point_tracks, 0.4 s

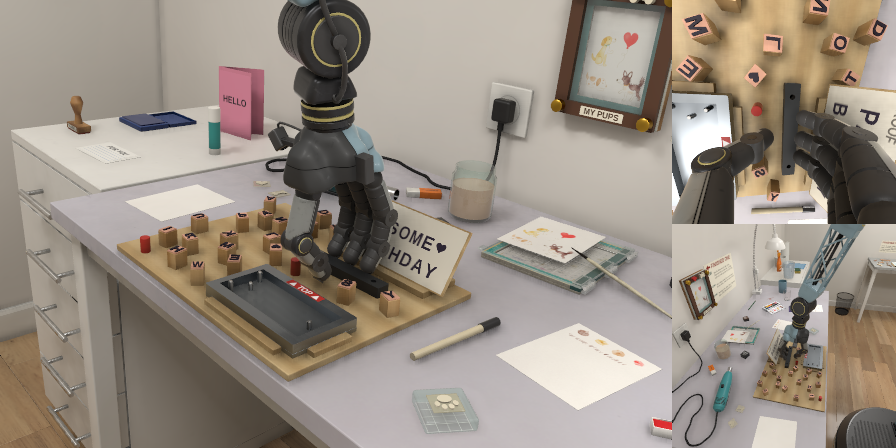R 1 41 850, 5 88 47, 74 -35 58, 27, tips 0 -26 176, 30 24 179, 0 25 178, -30 25 178. Base. Camera 399, 5 -92 -38
0: (330.2, 167.4, 0.793)
1: (321.5, 262.6, 0.836)
2: (349.1, 248.3, 0.863)
3: (0.000, -0.026, 0.176)
4: (0.030, 0.024, 0.179)
5: (0.000, 0.025, 0.178)
6: (-0.030, 0.025, 0.178)
base: (0.000, 0.000, 0.000)

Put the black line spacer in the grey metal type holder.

0: (324.3, 168.9, 0.786)
1: (315.1, 264.9, 0.828)
2: (343.2, 250.6, 0.856)
3: (0.000, -0.027, 0.175)
4: (0.030, 0.023, 0.178)
6: (-0.030, 0.024, 0.178)
